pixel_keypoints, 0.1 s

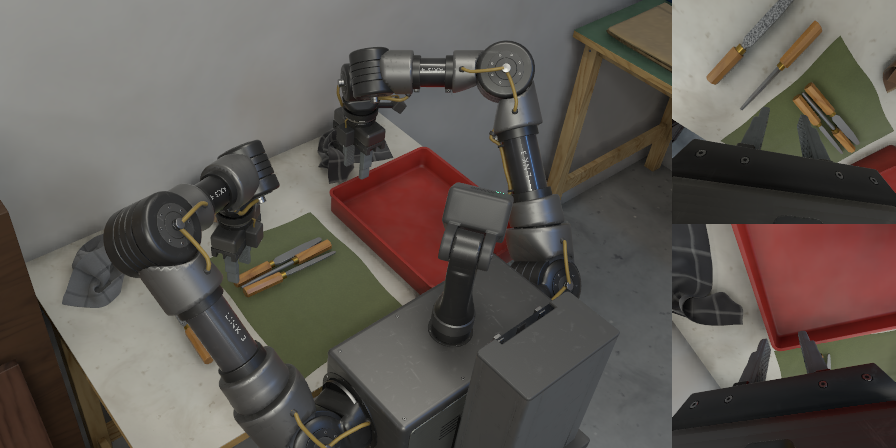R 42 -120 1706, -4 72 69, 60 57 -56, 40. L -176 78 1504, -3 72 69, 33 -65 69, 40. Base. Camera 1212, 3 -72 -69

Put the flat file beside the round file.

R523342500 L385508491399563490380595492 B500500500
